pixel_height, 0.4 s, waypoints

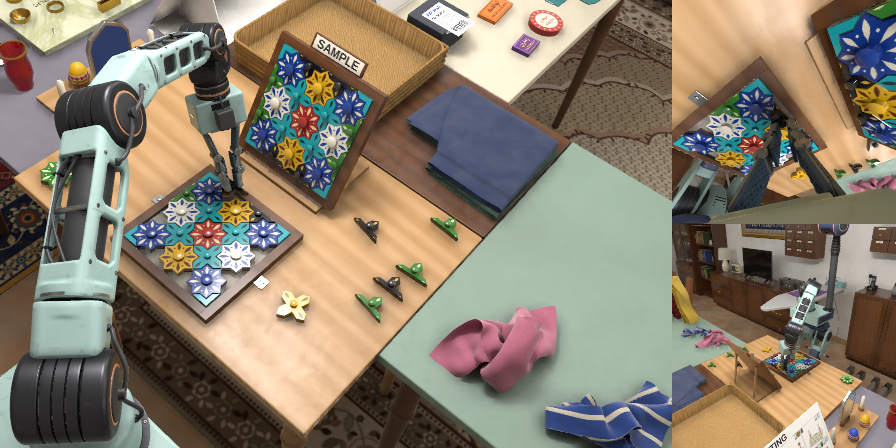R -108 1071 900, 18 93 -32, 87 0 49, 13. Base. Camera 1142, 8 80 60, 100 -9 0

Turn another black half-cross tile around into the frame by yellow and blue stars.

R231183055500501500495 B500500500
